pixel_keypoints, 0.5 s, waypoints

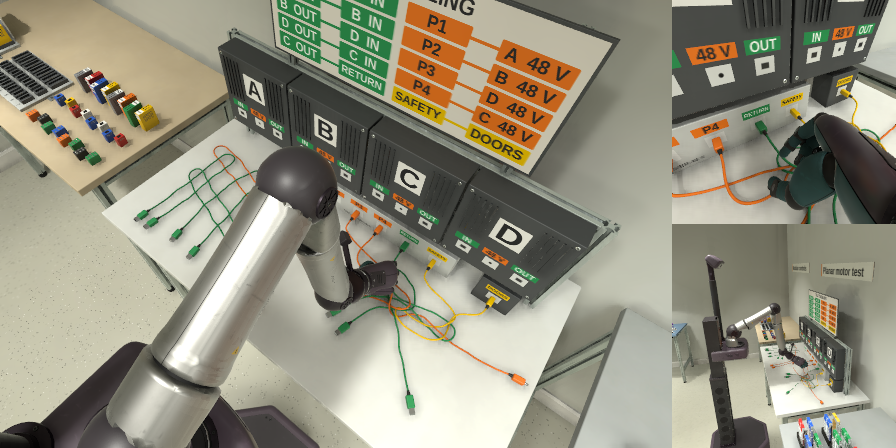R 103 102 992, -2 -4 100, 100 -7 2, 16, tips 15 26 124, 15 69 126, 7 44 74, -10 41 66, -22 39 59. Base. Camera 1760, 3 -56 -83

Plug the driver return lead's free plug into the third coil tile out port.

R557577502528578488536568497t499500500i500499500m500500500r500500500l500500499 B500500500
